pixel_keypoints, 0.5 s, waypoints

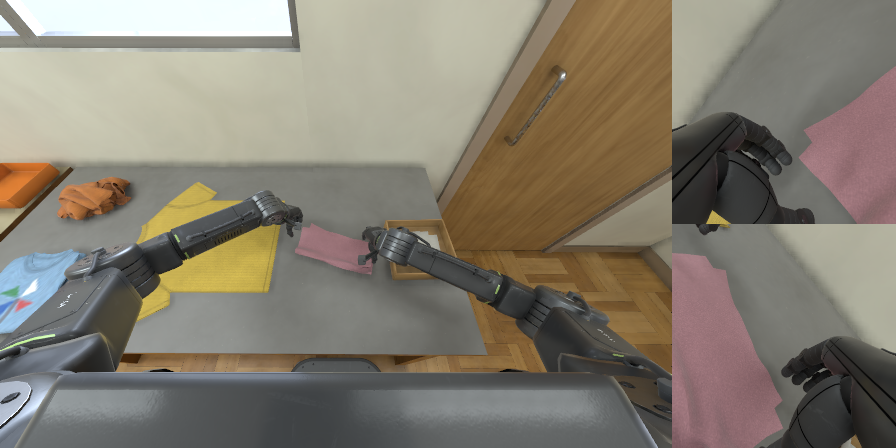R 104 76 691, 0 57 82, -22 -80 56, 73, tips 12 -3 105, 17 83 106, 3 83 105, -11 83 102, -23 83 88. L -136 15 742, -3 67 74, -30 70 -65, 40, tips 12 -13 104, 18 -66 105, 3 -66 105, -11 -65 102, -23 -67 92. Base. Head 0 54. Camera 1445, 0 -58 -82

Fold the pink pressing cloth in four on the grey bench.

R547496463548546475532516461t500510501i500495500m500496500r500497500l500499500 L441461470439512476454492479t500500500i500500500m500501500r500500500l500500500 B500500500 E501500
